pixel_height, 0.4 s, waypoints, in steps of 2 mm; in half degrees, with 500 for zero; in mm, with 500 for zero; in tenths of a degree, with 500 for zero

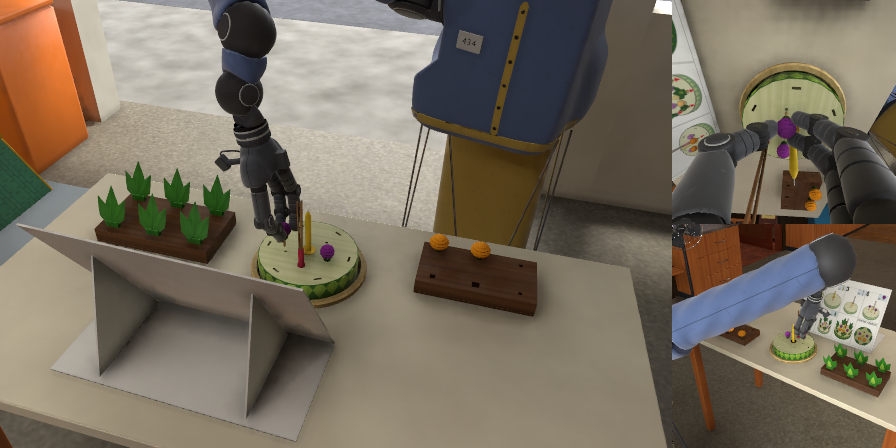R -87 637 836, 24 97 -9, 28 2 96, 13, tips 0 -18 177, 15 19 178, -15 15 178. Base. Camera 1542, 1 60 80, 100 -2 0

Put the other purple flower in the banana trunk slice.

R283228449502500498487t500517493i500485494m500488495 B500500500
